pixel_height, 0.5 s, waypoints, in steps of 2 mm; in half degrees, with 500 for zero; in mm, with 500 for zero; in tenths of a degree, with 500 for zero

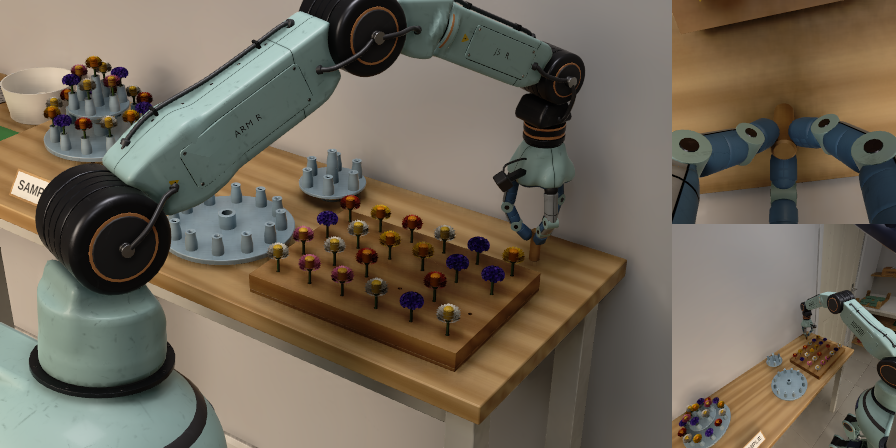R 290 815 1449, 1 100 -1, -24 1 97, 10, tips 0 -12 146, 11 6 146, -13 7 146. Base. Camera 1713, 0 48 88, 100 1 0

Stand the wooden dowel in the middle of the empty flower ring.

R531208469500500500490t500514492i482491489m519489488 B500500500
